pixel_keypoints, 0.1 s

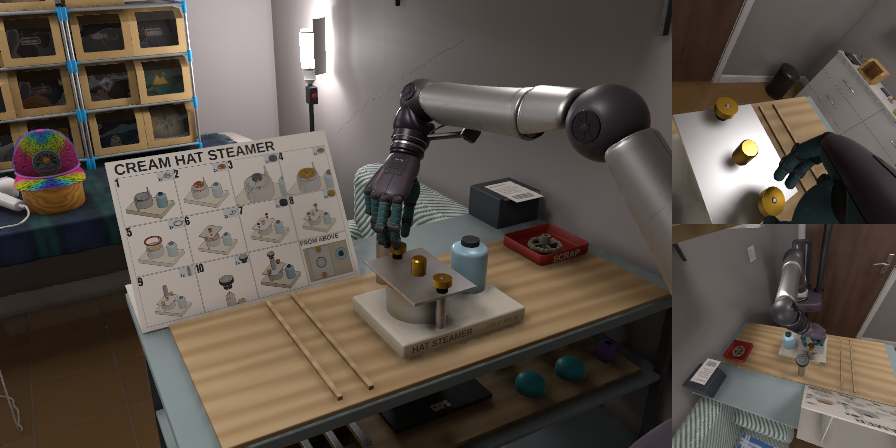R 107 20 1052, 2 92 40, -52 35 -78, 35, tips 15 22 124, 24 71 125, 6 72 125, -10 40 66, -21 40 59. Base. Camera 586, -2 -92 -40

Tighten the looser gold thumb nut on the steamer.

R563431507568520508553539504t500500500i500500499m500500500r500500500l500500500 B500500500
